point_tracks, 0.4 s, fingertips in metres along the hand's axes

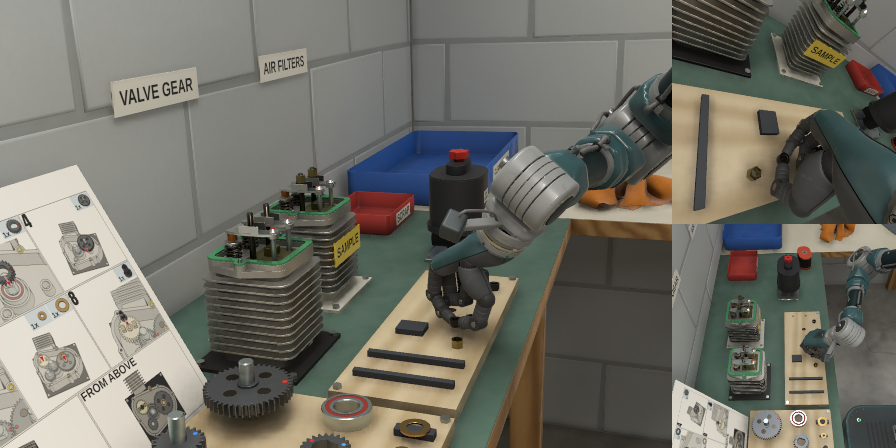R 153 130 960, 5 96 27, -55 -20 81, 2, tips 18 34 106, 18 59 108, 6 43 66, -10 40 59, -21 40 53. Base. Camera 1240, -5 -96 -28
0: (457.3, 235.5, 0.927)
1: (463.7, 329.9, 0.951)
2: (451.6, 324.3, 0.969)
3 thumb: (0.018, 0.034, 0.106)
4 index: (0.018, 0.059, 0.108)
5 middle: (0.006, 0.043, 0.066)
6 ring: (-0.010, 0.040, 0.059)
7 little: (-0.021, 0.040, 0.053)
base: (0.000, 0.000, 0.000)

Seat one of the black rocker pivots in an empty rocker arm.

0: (393.1, 177.4, 0.902)
1: (400.6, 275.2, 0.928)
2: (387.8, 271.5, 0.942)
3 thumb: (0.018, 0.035, 0.106)
4 index: (0.018, 0.056, 0.107)
5 middle: (0.006, 0.044, 0.067)
6 ring: (-0.010, 0.042, 0.060)
7 little: (-0.022, 0.041, 0.054)
